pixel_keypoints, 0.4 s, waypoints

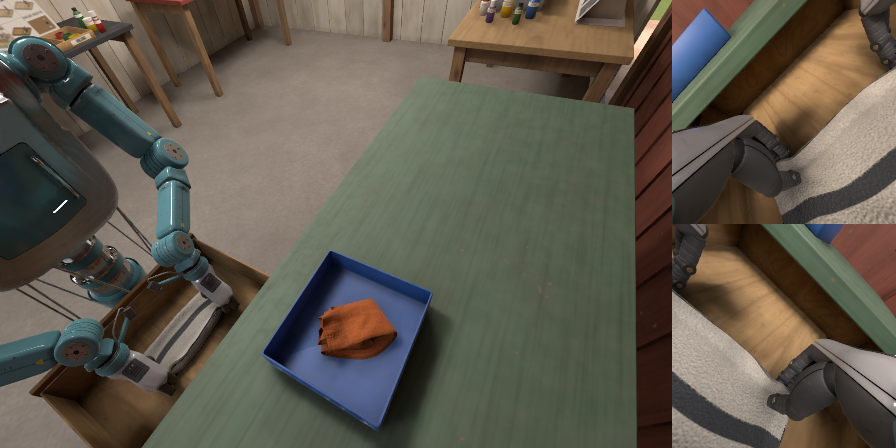R -404 371 741, -3 56 83, 87 42 -26, 9, tips 16 32 124, 20 55 126, 4 57 125. L -303 224 845, -3 57 82, -87 -42 26, 8, tips 16 -31 124, 22 -53 126, 5 -54 126. Base. Camera 1437, -10 -63 -77

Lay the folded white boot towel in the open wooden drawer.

R310719495325721501343741491t498487500i501518499m500515500 L378597498384614503400631493t499512500i498481499m500481499 B500500500
